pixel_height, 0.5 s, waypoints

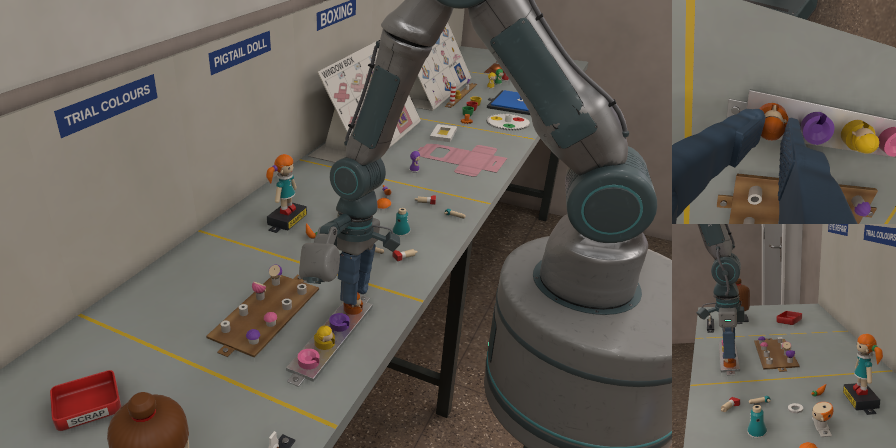R 20 713 927, -5 99 -9, -54 -10 -84, 21. Base. Camera 760, 0 51 86, 100 1 0

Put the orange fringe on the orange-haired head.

R349295046499500500510 B500500500
